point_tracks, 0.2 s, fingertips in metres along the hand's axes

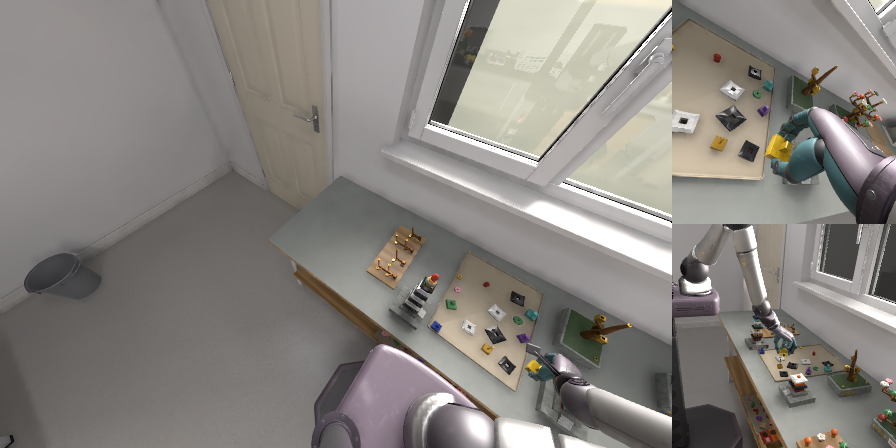R 595 431 661, -1 60 80, 86 -41 32, 32, tips 15 24 124, 24 71 125, 6 71 125, -10 42 56, -22 42 51. Base. Camera 933, 0 -60 -80
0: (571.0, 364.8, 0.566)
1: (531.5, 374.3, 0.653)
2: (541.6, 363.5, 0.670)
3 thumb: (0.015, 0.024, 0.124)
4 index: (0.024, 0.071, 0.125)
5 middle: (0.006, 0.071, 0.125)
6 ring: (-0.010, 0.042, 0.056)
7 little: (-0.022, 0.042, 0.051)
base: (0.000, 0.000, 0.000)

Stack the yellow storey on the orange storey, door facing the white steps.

0: (588.1, 372.1, 0.548)
1: (545.0, 377.1, 0.641)
2: (556.2, 373.9, 0.646)
3 thumb: (0.017, 0.042, 0.119)
4 index: (0.023, 0.063, 0.123)
5 middle: (0.006, 0.063, 0.123)
6 ring: (-0.010, 0.042, 0.057)
